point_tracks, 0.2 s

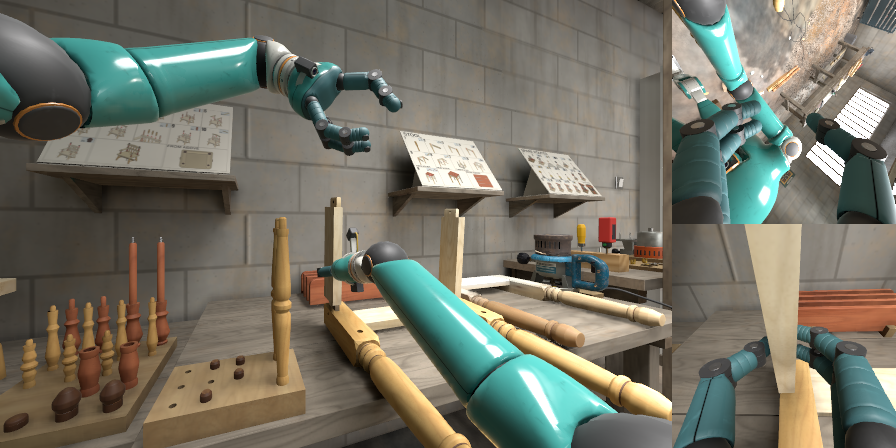R -2 116 606, -35 23 91, 93 -2 36, 16, tips 0 -17 145, 12 16 147, -12 16 146. L 52 -137 328, 73 57 -37, 65 -75 13, 48, tips 0 33 145, 12 -32 146, -12 -32 146. Base. Head -6 0. Camera 959, 0 -100 0
0: (354.5, 267.4, 0.497)
1: (327.2, 271.0, 0.600)
2: (340.8, 269.8, 0.613)
3: (0.000, -0.017, 0.145)
4: (0.012, 0.016, 0.147)
5: (-0.012, 0.016, 0.146)
10: (311.1, 86.8, 0.373)
11: (390.0, 102.0, 0.332)
12: (358.1, 137.6, 0.324)
13: (0.000, 0.033, 0.145)
14: (0.012, -0.032, 0.146)
15: (-0.012, -0.032, 0.146)
base: (0.000, 0.000, 0.000)
head: (-0.111, 0.001)

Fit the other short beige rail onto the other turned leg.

0: (354.5, 268.7, 0.497)
1: (330.2, 271.8, 0.603)
2: (338.0, 271.0, 0.610)
3: (0.000, 0.011, 0.131)
4: (0.012, -0.008, 0.136)
5: (-0.012, -0.006, 0.136)
10: (311.0, 86.3, 0.372)
11: (390.0, 101.5, 0.332)
12: (358.0, 137.1, 0.323)
15: (-0.012, -0.033, 0.146)
